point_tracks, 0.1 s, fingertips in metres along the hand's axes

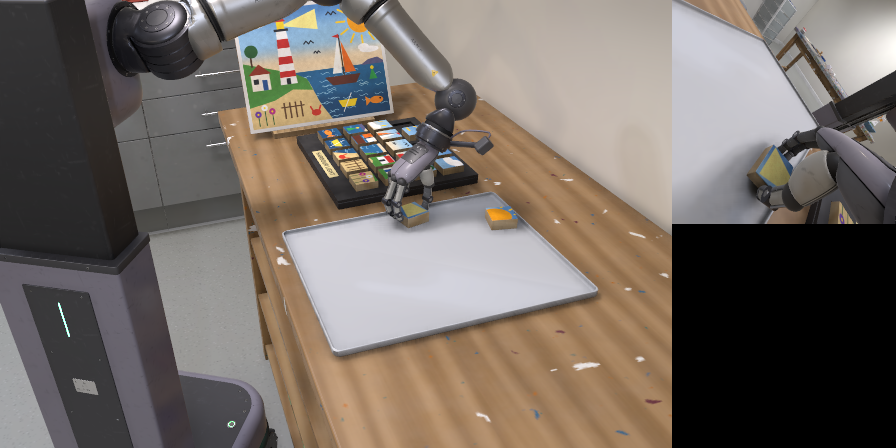R 131 -25 1188, 5 86 51, -88 28 -39, 43, tips 13 11 105, 20 66 105, 6 66 106, -9 34 55. Base. Camera 610, -5 -86 -51
0: (410.5, 145.4, 1.127)
1: (425.0, 204.0, 1.200)
2: (394.9, 213.8, 1.176)
3 thumb: (0.013, 0.011, 0.105)
4 index: (0.020, 0.066, 0.105)
5 middle: (0.006, 0.066, 0.106)
6 ring: (-0.009, 0.034, 0.055)
base: (0.000, 0.000, 0.000)

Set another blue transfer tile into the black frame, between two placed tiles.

0: (410.7, 144.5, 1.125)
1: (421.4, 204.5, 1.195)
2: (399.3, 211.7, 1.177)
3 thumb: (0.013, 0.019, 0.104)
4 index: (0.020, 0.063, 0.105)
5 middle: (0.006, 0.062, 0.105)
6 ring: (-0.008, 0.034, 0.055)
